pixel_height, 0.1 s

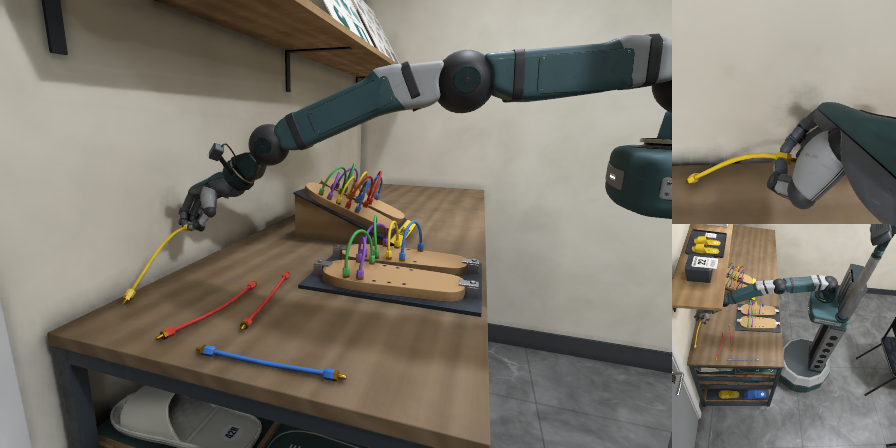R -290 209 756, -38 85 -37, -70 0 72, 2, tips 17 34 107, 18 57 108, 6 44 66. Base. Camera 307, 0 25 97, 100 -1 0

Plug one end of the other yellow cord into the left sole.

R185223112500500500498t500503499i501498499m500500500 B500500500
